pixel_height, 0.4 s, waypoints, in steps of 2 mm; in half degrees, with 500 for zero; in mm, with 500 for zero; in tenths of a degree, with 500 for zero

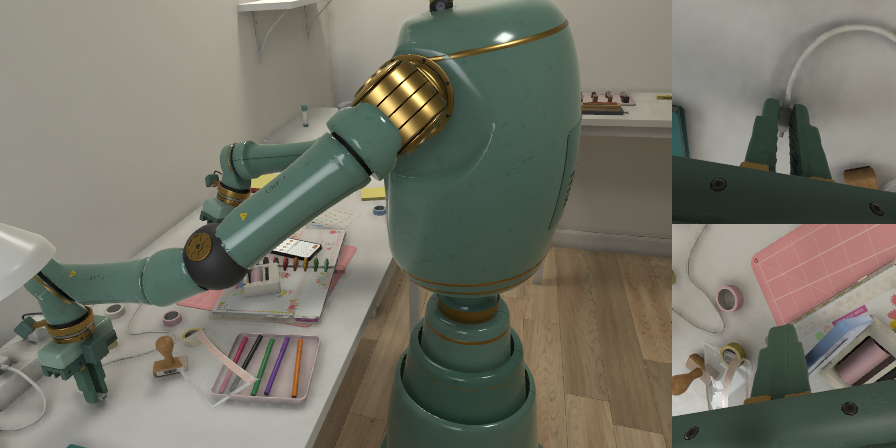R -296 528 919, -38 91 -16, 48 34 81, 0. L -459 616 619, 2 100 -9, 34 7 94, 11. Base. Camera 1382, -3 46 89, 100 7 0

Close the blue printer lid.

R238245430517480522500 L093379392487500498489 B500500500
